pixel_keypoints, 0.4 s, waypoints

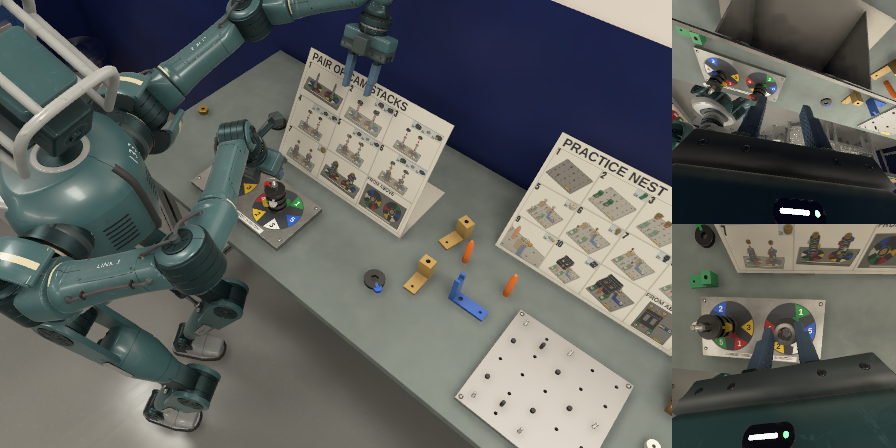R -146 -120 1183, 20 21 96, 89 36 -27, 29. L 48 -310 1164, -24 81 54, 81 47 -34, 47. Base. Camera 1038, 0 -59 -81

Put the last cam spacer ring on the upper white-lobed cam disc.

R417394499429416498443425501 L546185513561271500530271480 B500500500
